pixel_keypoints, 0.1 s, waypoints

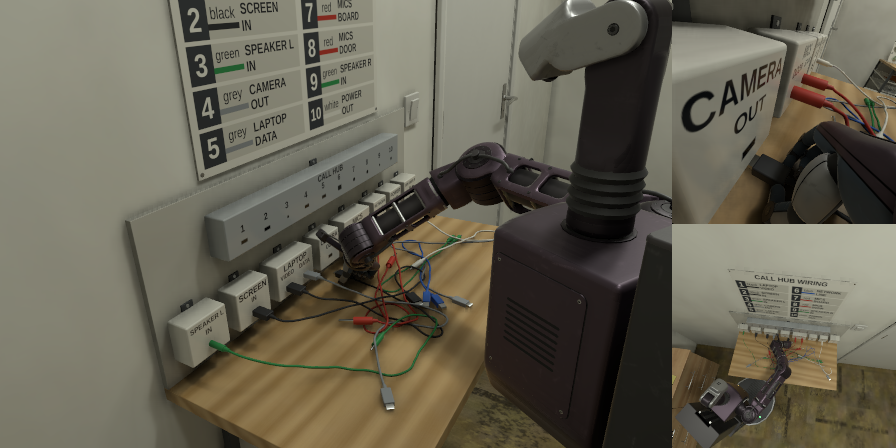R 27 124 1134, -34 74 58, 54 -36 76, 10, tips 15 23 91, 15 54 92, 6 36 62, -8 34 56, -18 33 50. Base. Camera 1422, -5 -92 -40

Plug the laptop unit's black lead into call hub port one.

R531523499509584502513577496t502522489i504480487m500500497r500500498l500500498 B500500500
